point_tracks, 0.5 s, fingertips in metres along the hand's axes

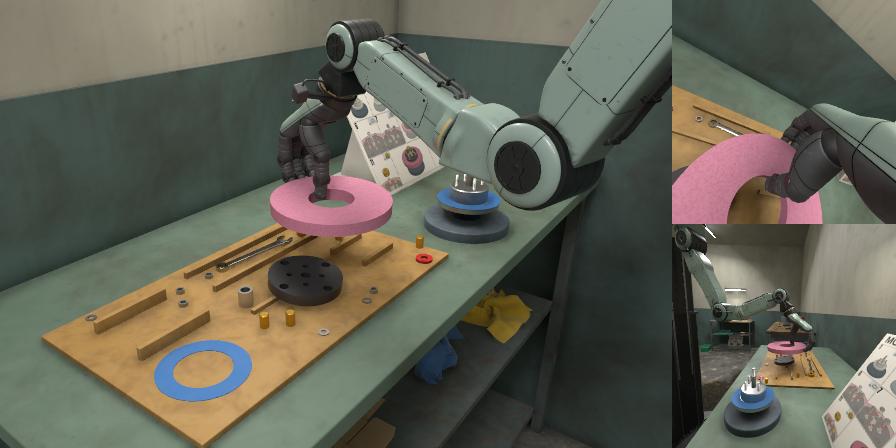R -48 -68 1015, 6 94 34, -61 -23 76, 53, tips 22 19 149, 27 93 150, 5 91 150, -16 85 145. Base. Camera 493, 0 -91 -41
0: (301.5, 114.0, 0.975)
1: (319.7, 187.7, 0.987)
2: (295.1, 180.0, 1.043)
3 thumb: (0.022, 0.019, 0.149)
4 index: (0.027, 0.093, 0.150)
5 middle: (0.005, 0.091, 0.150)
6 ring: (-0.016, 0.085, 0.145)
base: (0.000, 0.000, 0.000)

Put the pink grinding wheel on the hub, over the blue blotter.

0: (359.9, 88.7, 1.032)
1: (376.9, 157.4, 1.049)
2: (353.6, 154.4, 1.091)
3 thumb: (0.023, 0.076, 0.127)
4 index: (0.027, 0.057, 0.140)
5 middle: (0.006, 0.073, 0.144)
6 ring: (-0.015, 0.079, 0.143)
